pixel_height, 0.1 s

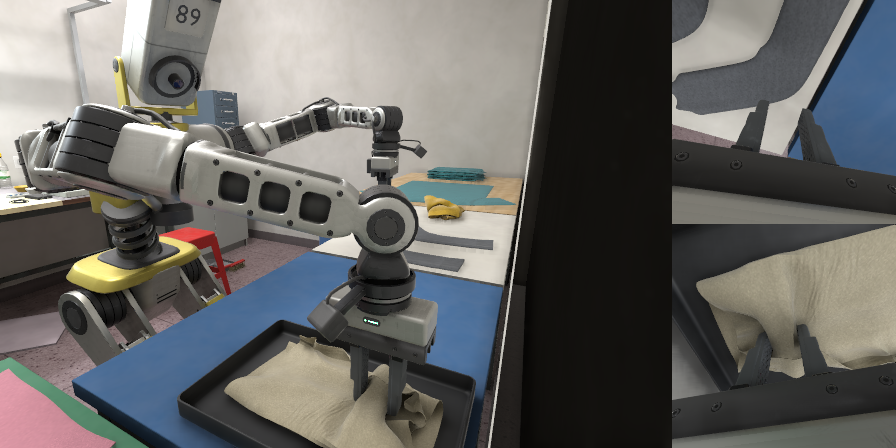R 47 293 337, 0 100 0, -88 0 47, 30. L 124 182 889, 0 100 0, -35 0 -94, 35. Base. Camera 319, 0 26 97, 100 0 0

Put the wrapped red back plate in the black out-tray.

R376396022500500500491 L383202137 B500500500
